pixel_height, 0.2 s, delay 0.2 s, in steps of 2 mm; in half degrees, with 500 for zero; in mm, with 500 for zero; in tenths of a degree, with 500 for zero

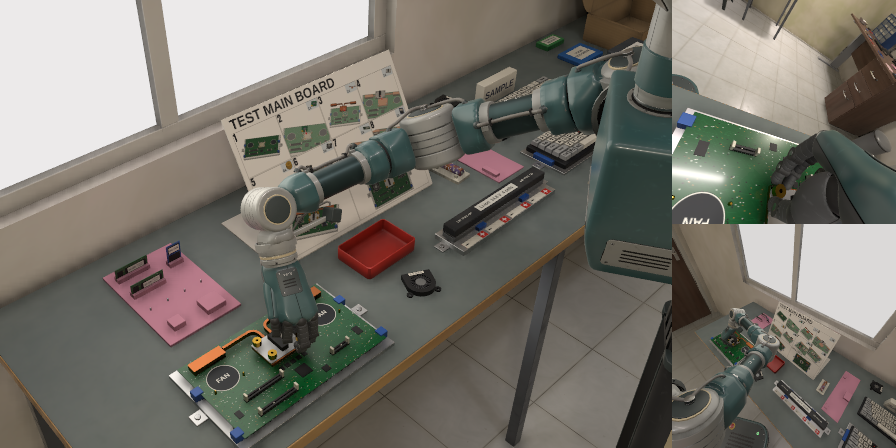R -61 951 894, -3 100 8, 37 9 -93, 12, tips 15 32 125, 23 59 126, 6 61 126, -9 40 66, -21 39 59. Base. Camera 1802, 0 63 78, 100 0 0

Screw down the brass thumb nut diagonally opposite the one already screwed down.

R299334425501565500488t501514495i499494497m499493497r500500497l501500497 B500500500
